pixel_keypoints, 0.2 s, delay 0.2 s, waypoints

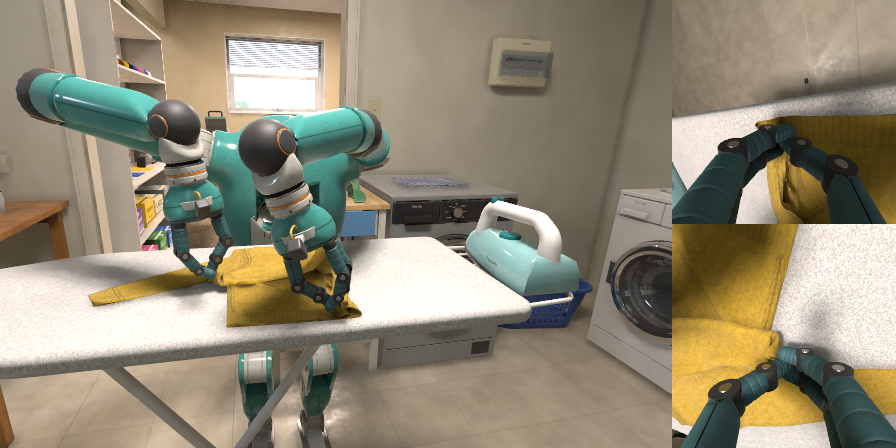R -213 74 630, 11 95 30, -83 26 -50, 0, tips 0 -3 144, 12 2 146, -12 5 147. L -7 110 554, 34 88 32, -94 31 15, 0, tips 0 3 145, 12 3 144, -12 -7 147. Camera 1165, 2 -96 -28

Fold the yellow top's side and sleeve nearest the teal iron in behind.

Rt500523485i500481488m500477487 L460500497478613500504601495t500518501i500480502m500487499
